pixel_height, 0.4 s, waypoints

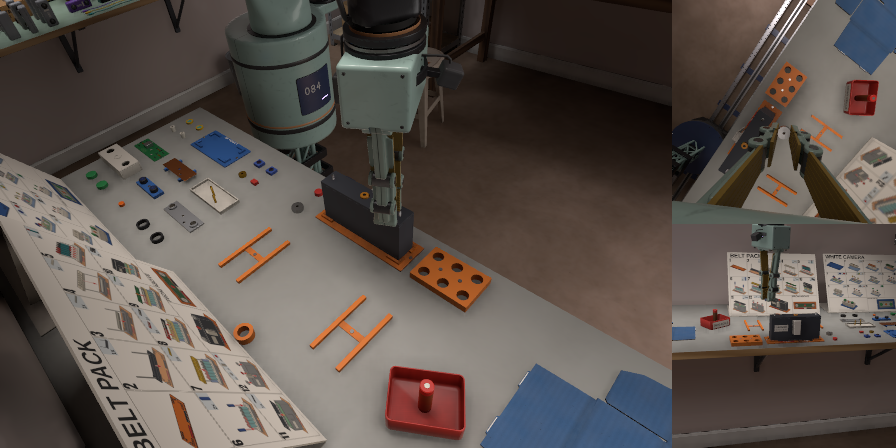R 35 442 475, 0 100 -1, -29 -1 -96, 22. Base. Camera 606, -7 71 70, 100 9 0

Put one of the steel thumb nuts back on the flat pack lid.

R399167197501451500494 B500500500
